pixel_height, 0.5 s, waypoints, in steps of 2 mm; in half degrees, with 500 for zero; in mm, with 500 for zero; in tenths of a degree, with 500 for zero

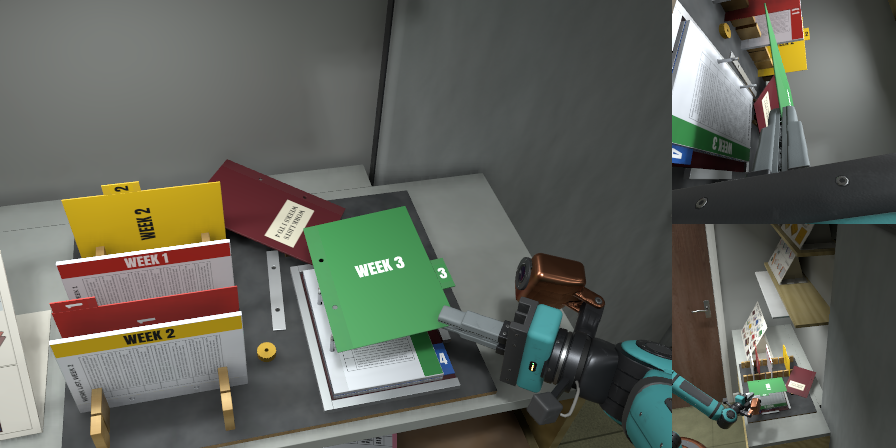R 166 635 477, -88 10 45, -12 -99 -1, 0. Base. Camera 1572, 3 71 70, 100 -5 0

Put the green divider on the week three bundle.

R445331454500500500499 B500500500
